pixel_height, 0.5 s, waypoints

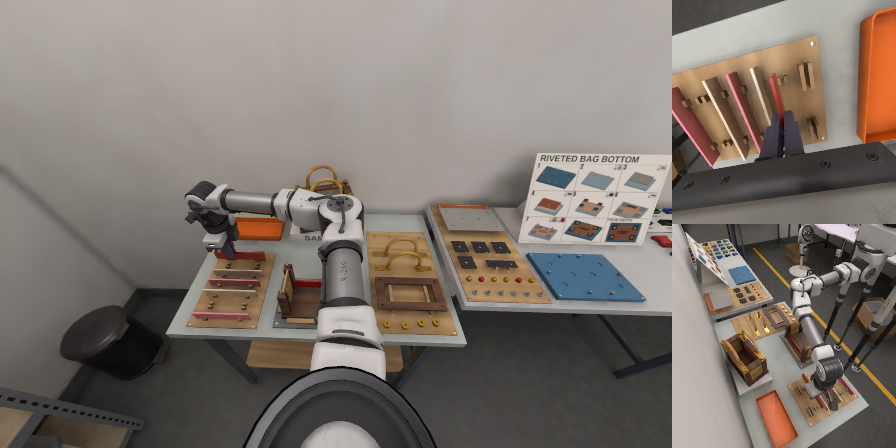R -331 586 467, -1 100 0, 4 0 100, 4. Base. Camera 667, 0 70 72, 100 0 0

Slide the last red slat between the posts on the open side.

R242243186500500500496 B500500500
